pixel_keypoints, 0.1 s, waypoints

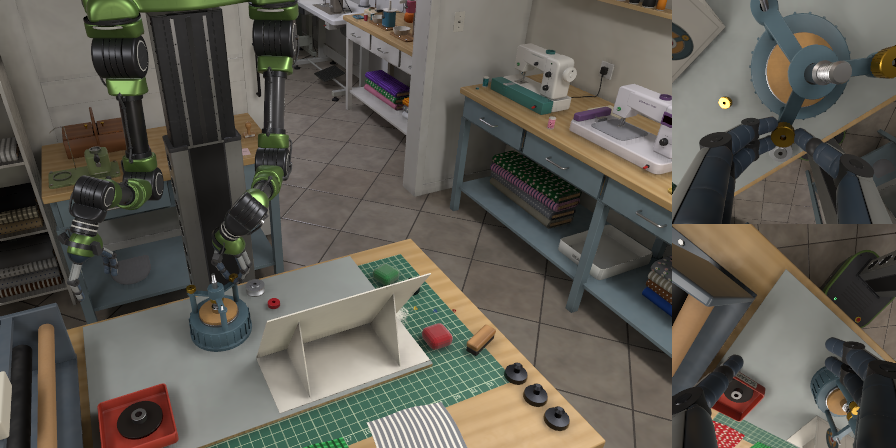R -608 148 1414, 0 83 56, 38 -52 77, 90, tips 0 -54 146, 12 53 146, -12 53 147. L -285 144 1545, 1 84 54, -95 -17 28, 16, tips 0 18 145, 12 -15 146, -12 -15 146. Base. Camera 1971, 0 -83 -55

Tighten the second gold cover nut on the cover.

R249528500244606498277565502t500500500i500500500m500500500 L392522500389573500404578500t500501500i500498500m500498500 B500500500
